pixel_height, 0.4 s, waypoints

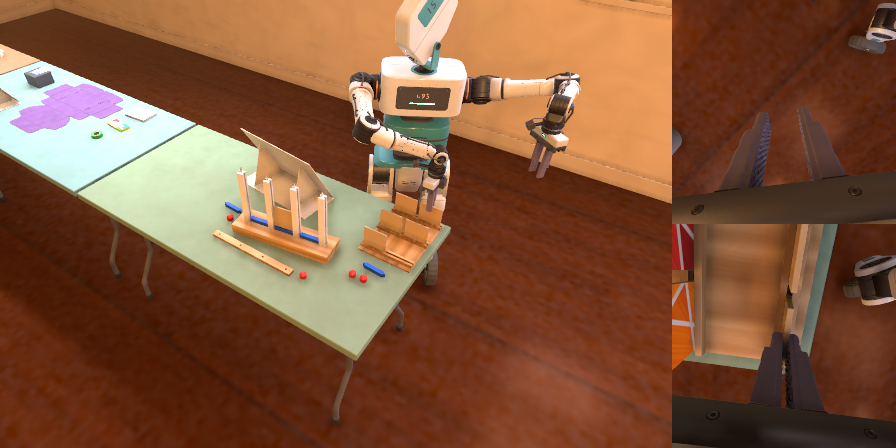R 395 1237 1494, 0 100 0, 56 0 83, 5. L 722 971 1380, 0 100 0, -33 0 94, 32. Base. Camera 1334, 0 66 75, 100 -1 0

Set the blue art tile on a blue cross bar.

R430178245500498500495 B500500500
